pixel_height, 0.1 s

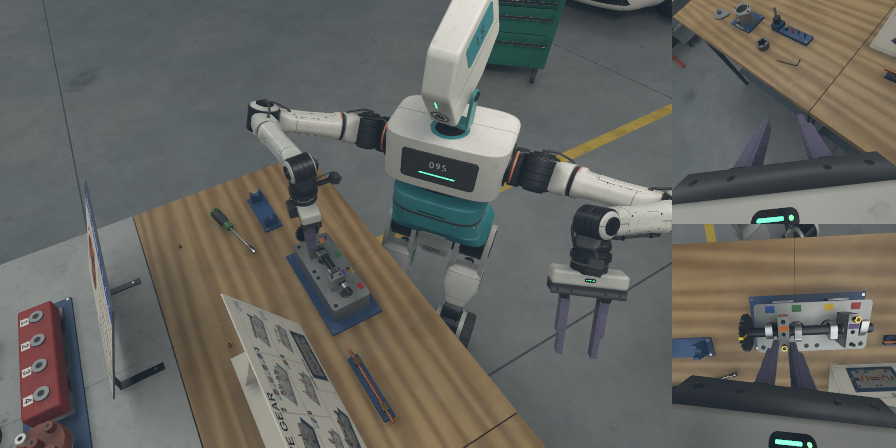R -112 894 762, 0 100 0, 30 0 -95, 18. L 440 833 409, -6 82 -57, -96 10 25, 50. Base. Camera 1025, -4 73 68, 100 5 0

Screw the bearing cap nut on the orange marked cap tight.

R309241131501446500500 L575347192 B500500500
